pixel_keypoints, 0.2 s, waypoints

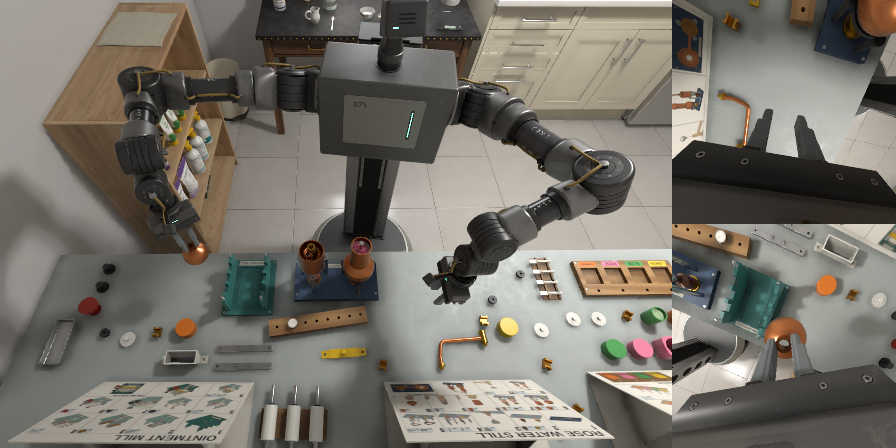R -398 56 964, 14 70 70, -80 50 -34, 20. L 276 191 963, -17 53 83, -4 -84 54, 32. Base. Camera 1090, 1 -54 -84

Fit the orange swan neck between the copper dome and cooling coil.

R351474476375518476367526482 L636596517611608514615635513 B500500500
